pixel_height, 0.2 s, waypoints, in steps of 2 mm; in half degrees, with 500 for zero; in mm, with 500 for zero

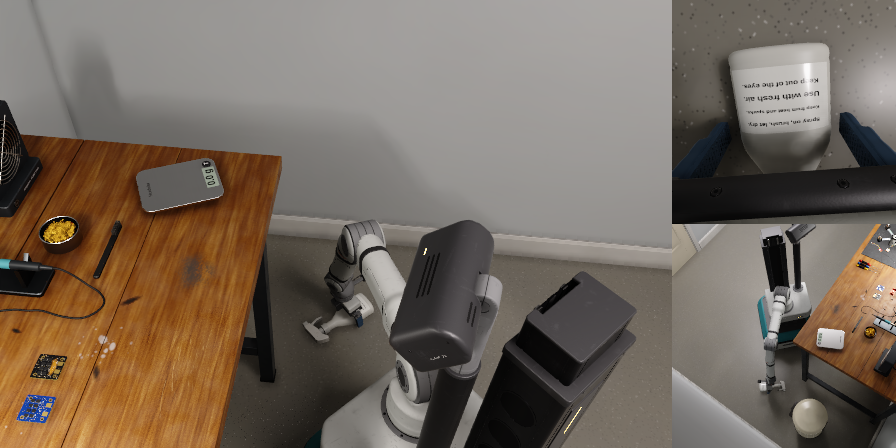R 100 1703 1216, 19 97 14, 57 0 -82, 104. Camera 1736, 2 73 69, 100 -3 0

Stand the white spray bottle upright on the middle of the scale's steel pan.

R348311016509500488500
